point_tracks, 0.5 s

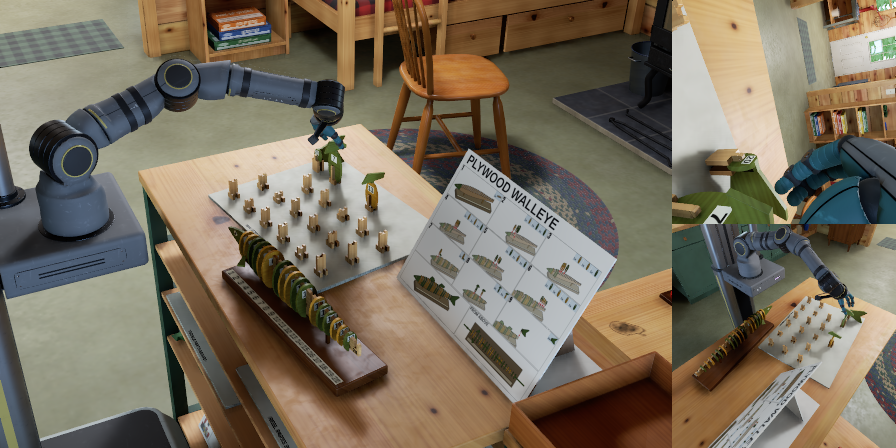R -6 -195 2063, 41 58 70, -56 -45 70, 49, tips 13 10 104, 18 71 105, 3 72 105. Base. Camera 1059, 0 -85 -53
0: (309.9, 104.7, 1.979)
1: (340.6, 145.1, 2.039)
2: (324.1, 133.9, 2.087)
3: (0.013, 0.010, 0.104)
4: (0.018, 0.071, 0.105)
5: (0.003, 0.072, 0.105)
base: (0.000, 0.000, 0.000)

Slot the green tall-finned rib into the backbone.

0: (310.0, 109.1, 1.984)
1: (337.6, 147.2, 2.053)
2: (327.0, 140.0, 2.084)
3: (0.013, 0.021, 0.104)
4: (0.018, 0.056, 0.105)
5: (0.003, 0.056, 0.105)
